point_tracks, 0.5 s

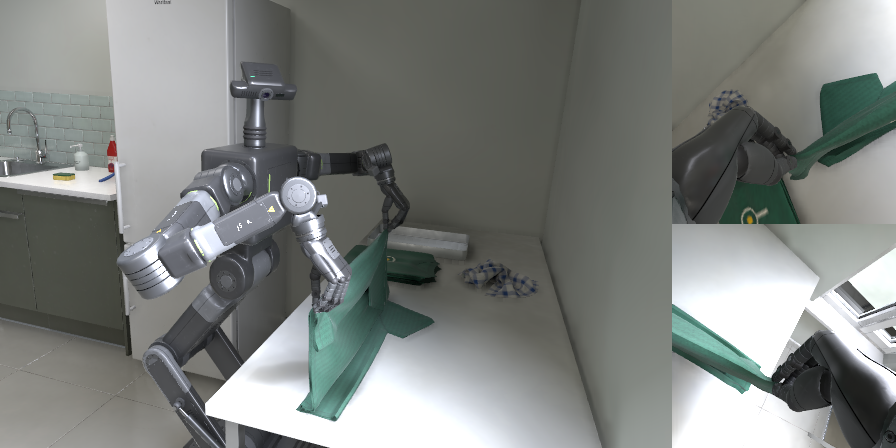R -29 156 963, -29 90 33, 90 37 -21, 0, tips 14 37 125, 22 50 126, 2 51 125, -12 47 122, -28 49 109. L 166 8 1532, -28 90 33, -91 -36 22, 0, tips 18 -40 124, 22 -54 126, 5 -47 126, -12 -47 121, -27 -49 110. Base. Camera 1450, 4 -96 -26
0: (338.2, 248.3, 0.924)
1: (315.9, 299.6, 0.965)
2: (324.9, 303.7, 0.961)
3: (0.014, 0.037, 0.125)
4: (0.022, 0.050, 0.126)
5: (0.002, 0.051, 0.125)
6: (-0.012, 0.047, 0.122)
7: (-0.028, 0.049, 0.109)
10: (400.3, 190.5, 1.493)
11: (384.8, 224.5, 1.535)
12: (390.7, 226.8, 1.530)
13: (0.018, -0.040, 0.124)
14: (0.022, -0.054, 0.126)
15: (0.005, -0.047, 0.126)
16: (-0.012, -0.047, 0.121)
17: (-0.027, -0.049, 0.110)
base: (0.000, 0.000, 0.000)

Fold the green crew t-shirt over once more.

0: (353.0, 252.7, 0.916)
1: (329.9, 304.2, 0.957)
2: (339.1, 308.4, 0.953)
3: (0.020, 0.078, 0.102)
4: (0.018, 0.026, 0.113)
5: (0.005, 0.040, 0.119)
6: (-0.012, 0.047, 0.121)
10: (409.9, 192.8, 1.485)
11: (394.2, 226.9, 1.527)
12: (400.1, 229.3, 1.523)
13: (0.020, -0.080, 0.101)
14: (0.018, -0.027, 0.113)
15: (0.005, -0.035, 0.119)
16: (-0.012, -0.048, 0.121)
